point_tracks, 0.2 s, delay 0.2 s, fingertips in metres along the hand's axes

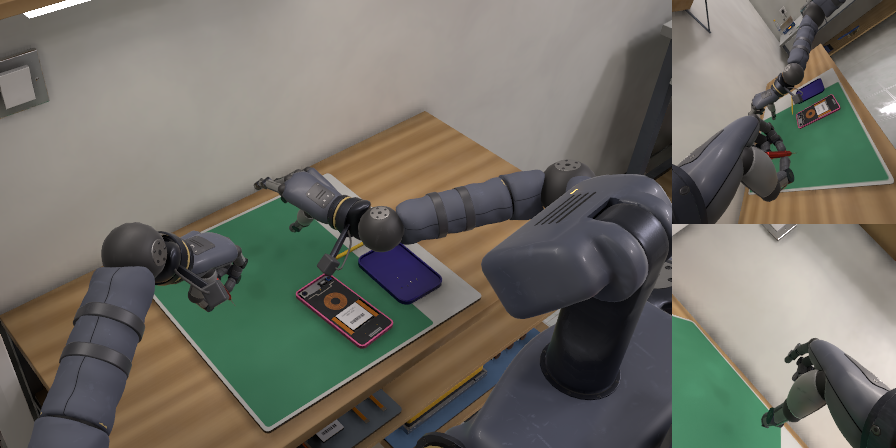R -104 -33 1401, -53 14 84, -62 -74 -27, 58, tips 15 -5 125, 15 93 125, 6 43 74, -10 40 66, -22 39 60. L -158 100 1120, 2 65 76, -55 64 -53, 0, tips 18 -36 107, 18 -57 108, 6 -44 66, -10 -42 59, -21 -41 53. Base. Camera 1796, 2 -75 -66
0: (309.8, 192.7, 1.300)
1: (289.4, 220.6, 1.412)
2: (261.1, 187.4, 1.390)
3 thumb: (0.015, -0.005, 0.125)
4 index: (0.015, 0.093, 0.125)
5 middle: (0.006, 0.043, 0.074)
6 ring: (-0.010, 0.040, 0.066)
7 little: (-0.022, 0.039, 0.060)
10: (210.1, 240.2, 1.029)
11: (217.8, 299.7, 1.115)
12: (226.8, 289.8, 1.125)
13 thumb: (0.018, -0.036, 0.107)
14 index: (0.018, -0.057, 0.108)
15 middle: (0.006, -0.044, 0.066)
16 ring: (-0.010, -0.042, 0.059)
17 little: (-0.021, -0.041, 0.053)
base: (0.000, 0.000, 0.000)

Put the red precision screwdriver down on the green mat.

0: (323.7, 192.3, 1.267)
1: (290.7, 231.2, 1.356)
2: (272.2, 206.7, 1.350)
3 thumb: (0.015, 0.013, 0.109)
4 index: (0.016, 0.073, 0.107)
5 middle: (0.006, 0.043, 0.075)
7 little: (-0.021, 0.039, 0.059)
10: (210.4, 240.2, 1.029)
11: (218.1, 299.6, 1.114)
12: (227.0, 289.7, 1.125)
13 thumb: (0.019, -0.041, 0.104)
14 index: (0.019, -0.054, 0.106)
